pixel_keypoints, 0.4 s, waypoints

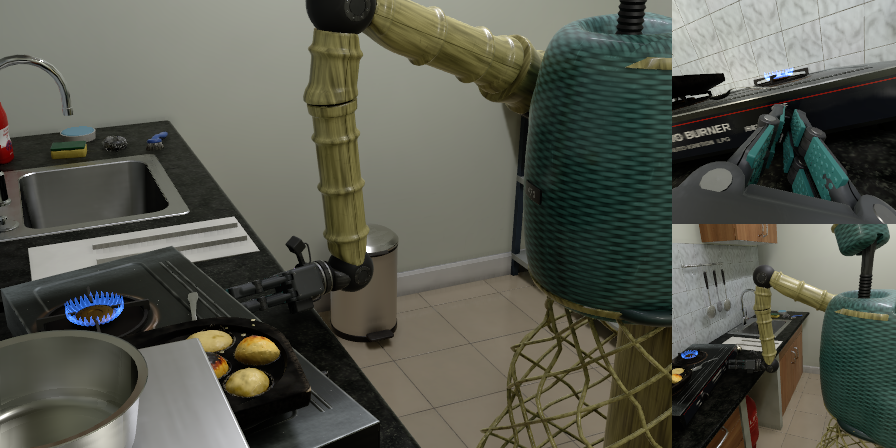R -167 133 1440, -84 22 -50, -47 18 86, 11. Base. Camera 740, -1 -92 -39

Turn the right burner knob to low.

R462588500408613494398618506 B500500500
